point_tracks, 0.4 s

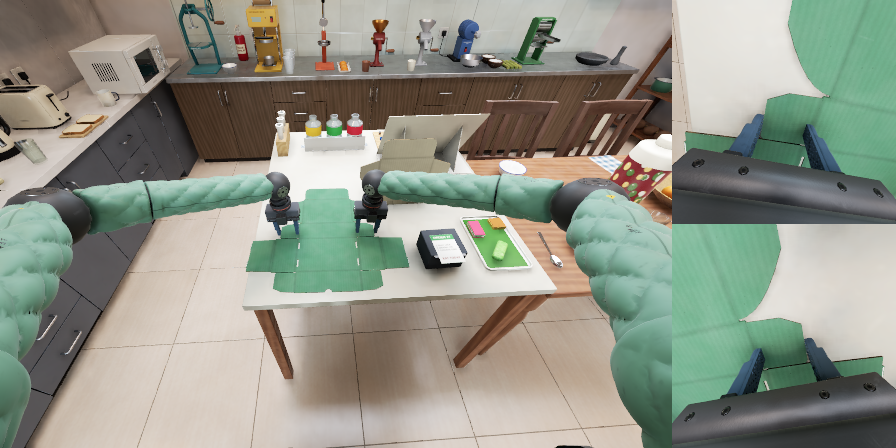R 113 19 1008, -6 70 71, 100 1 7, 57. L -176 26 1001, 5 69 72, 100 -6 -2, 56. Base. Head -2 45. Camera 746, 0 -70 -71
0: (370.5, 203.7, 0.923)
1: (355.3, 227.9, 1.006)
2: (375.9, 228.2, 1.011)
10: (280.7, 205.9, 0.915)
11: (297.4, 229.4, 1.001)
12: (276.8, 230.7, 1.002)
base: (0.000, 0.000, 0.000)
head: (-0.037, 0.782)

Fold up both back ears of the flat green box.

0: (369.4, 204.7, 0.922)
1: (354.0, 228.8, 1.004)
2: (374.1, 229.4, 1.010)
10: (280.4, 206.9, 0.916)
11: (297.4, 230.4, 1.000)
12: (276.9, 231.8, 1.002)
head: (-0.040, 0.781)
